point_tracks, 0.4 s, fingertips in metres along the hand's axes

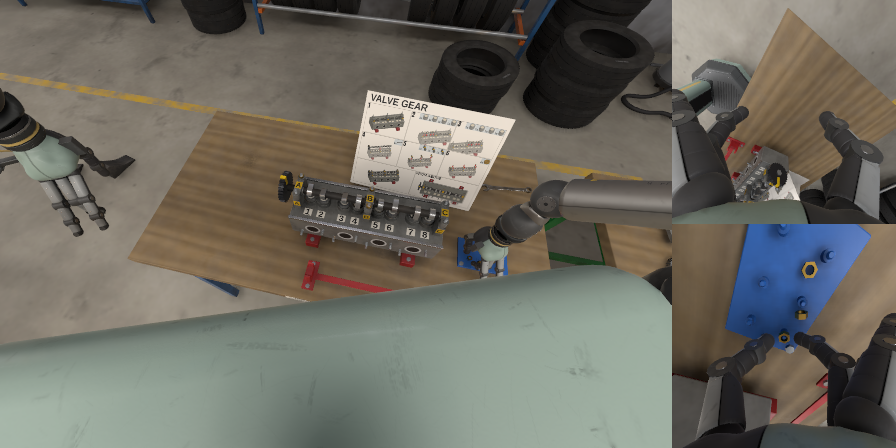R 410 99 782, -1 45 89, 30 85 -42, 22, tips 0 -21 145, 23 102 129, 0 19 147, -23 98 133. L -505 -74 553, -1 44 90, -29 -86 42, 83, tips 0 52 145, 23 -102 130, 0 -49 146, -23 -102 129. Base. Camera 779, 0 -44 -90
0: (492.4, 240.2, 0.675)
1: (466.9, 249.4, 0.791)
2: (474.2, 262.0, 0.773)
3 thumb: (0.000, -0.021, 0.145)
4 index: (0.023, 0.102, 0.129)
5 middle: (0.000, 0.019, 0.147)
6 ring: (-0.023, 0.098, 0.133)
10: (42.4, 148.9, 0.446)
11: (101.2, 169.6, 0.575)
12: (96.4, 208.4, 0.531)
13 thumb: (0.000, 0.052, 0.145)
14 index: (0.023, -0.102, 0.130)
15 middle: (0.000, -0.049, 0.146)
16 ring: (-0.023, -0.102, 0.129)
base: (0.000, 0.000, 0.000)

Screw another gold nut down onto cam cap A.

0: (491.9, 240.8, 0.677)
1: (467.1, 250.8, 0.792)
2: (473.1, 261.3, 0.777)
3 thumb: (0.000, -0.016, 0.145)
4 index: (0.023, 0.102, 0.130)
5 middle: (0.000, 0.014, 0.147)
6 ring: (-0.023, 0.102, 0.129)
10: (42.3, 149.0, 0.446)
11: (101.2, 169.6, 0.575)
12: (96.4, 208.6, 0.531)
16 ring: (-0.023, -0.102, 0.130)
